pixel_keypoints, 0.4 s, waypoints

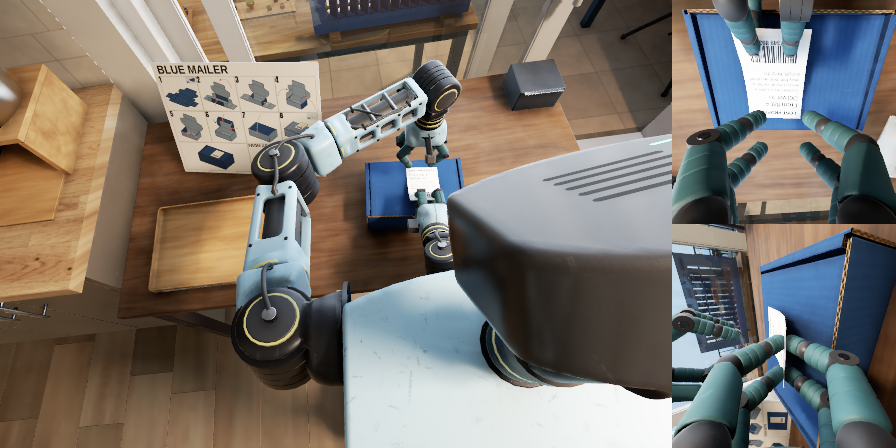R 211 -61 825, 6 -60 80, 8 80 59, 0, tips 19 -5 130, 19 7 130, -19 5 130, -19 -6 130. L 195 -157 825, 9 37 92, -100 2 9, 34, tips 19 25 131, 19 -25 131, -19 -25 131, -19 25 131. Base. Camera 859, -10 -40 -91

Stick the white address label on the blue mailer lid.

R597507503588455502587466502t500509496i500491496m500486493r500515492 L592379551575422544595421544t500499500i500500500m500500500r500500500 B500500500
